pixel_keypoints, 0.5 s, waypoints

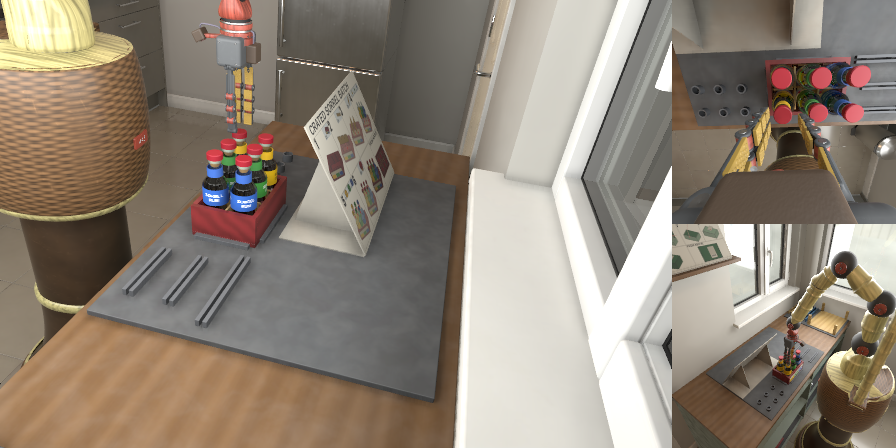R -213 -228 1128, -9 84 53, -23 51 -83, 46. Base. Camera 649, 9 -84 -53

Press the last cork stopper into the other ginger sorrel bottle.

R381204443391285457374305435 B500500500
